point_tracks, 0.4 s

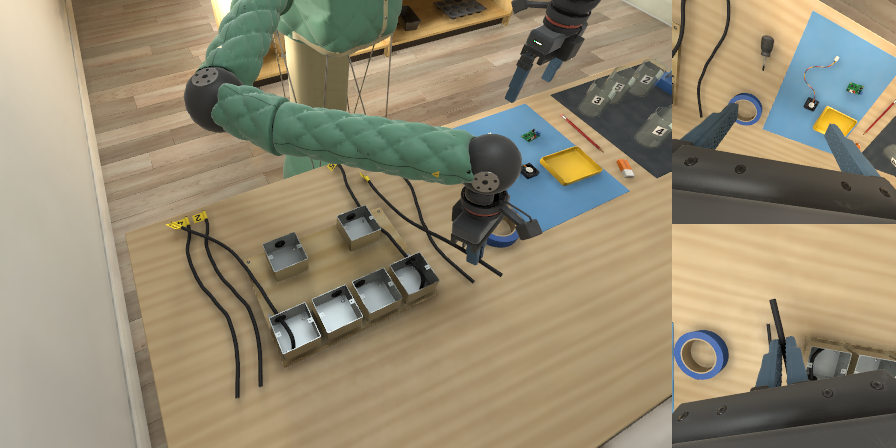R 259 57 697, 16 70 70, -66 60 -44, 7. L 399 -286 768, -2 57 82, 81 -48 35, 110. Camera 1539, 2 -57 -82
0: (481.1, 207.1, 0.613)
1: (477.7, 249.2, 0.703)
2: (470.4, 258.6, 0.691)
10: (559.8, 24.9, 0.670)
11: (549.0, 73.0, 0.791)
12: (509.4, 95.0, 0.746)

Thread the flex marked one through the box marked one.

0: (471.9, 149.0, 0.570)
1: (468.2, 203.1, 0.658)
2: (462.0, 209.6, 0.650)
10: (560.0, 24.7, 0.669)
11: (549.2, 72.9, 0.791)
12: (509.5, 94.8, 0.745)
